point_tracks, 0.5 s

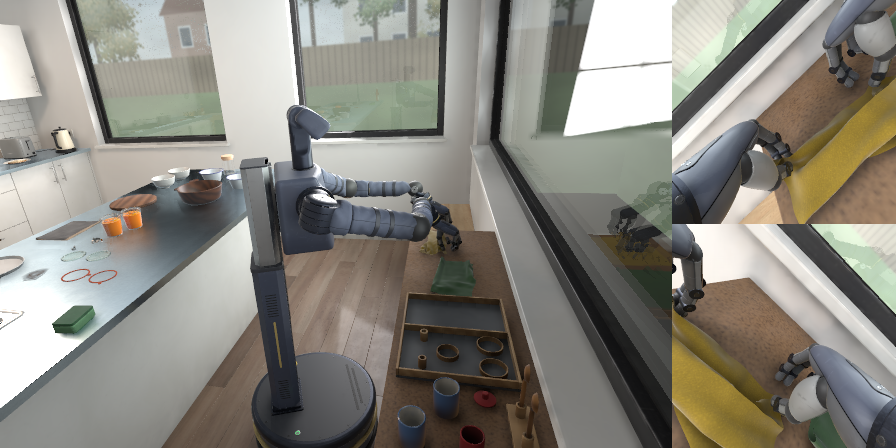R 465 97 1680, 10 92 37, 99 -7 -11, 21, tips 15 29 124, 24 65 126, 6 65 126, -10 40 66, -21 39 60. L 484 23 1852, 19 93 31, -89 3 45, 0, tips 16 -44 122, 23 -56 125, 6 -56 124, -10 -43 56, -22 -41 51. Base. Camera 768, -7 -93 -37
0: (447.1, 219.7, 1.635)
1: (442.1, 246.8, 1.682)
2: (452.2, 246.2, 1.678)
3: (0.015, 0.029, 0.124)
4: (0.024, 0.065, 0.126)
5: (0.006, 0.065, 0.126)
6: (-0.010, 0.040, 0.066)
7: (-0.021, 0.039, 0.060)
10: (438.1, 203.2, 1.814)
11: (438.8, 228.1, 1.856)
12: (443.2, 228.0, 1.847)
13: (0.016, -0.044, 0.122)
14: (0.023, -0.056, 0.125)
15: (0.006, -0.056, 0.124)
16: (-0.010, -0.043, 0.056)
17: (-0.022, -0.041, 0.051)
base: (0.000, 0.000, 0.000)

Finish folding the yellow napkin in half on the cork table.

0: (442.3, 216.9, 1.635)
1: (431.8, 244.2, 1.684)
2: (451.9, 243.4, 1.676)
3: (0.015, 0.008, 0.124)
4: (0.024, 0.085, 0.126)
5: (0.006, 0.085, 0.126)
7: (-0.021, 0.039, 0.059)
13: (0.017, -0.049, 0.121)
14: (0.022, -0.053, 0.124)
15: (0.006, -0.055, 0.123)
16: (-0.011, -0.043, 0.056)
17: (-0.021, -0.041, 0.052)
